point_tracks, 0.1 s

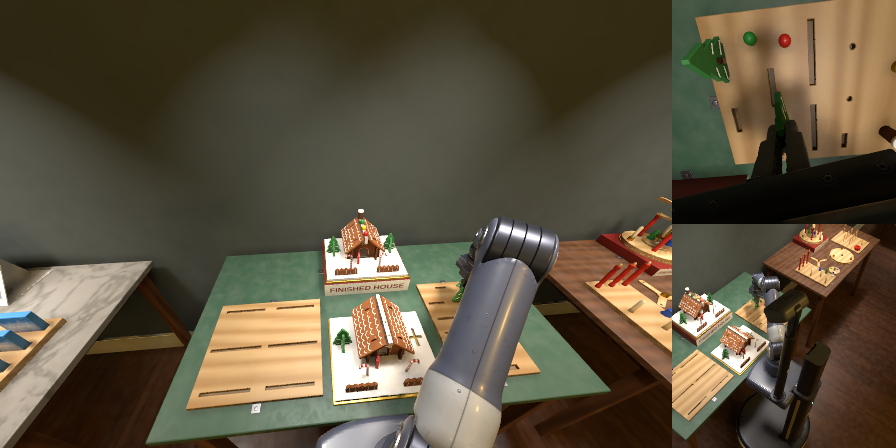R 466 231 809, 1 81 59, 28 56 -78, 8. Base. Camera 782, 0 -81 -59
0: (475.9, 263.8, 0.739)
1: (461.2, 284.0, 0.820)
2: (466.8, 290.1, 0.799)
base: (0.000, 0.000, 0.000)

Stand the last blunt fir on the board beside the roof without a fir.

0: (469.3, 268.0, 0.714)
1: (454.4, 288.8, 0.794)
2: (461.2, 294.2, 0.776)
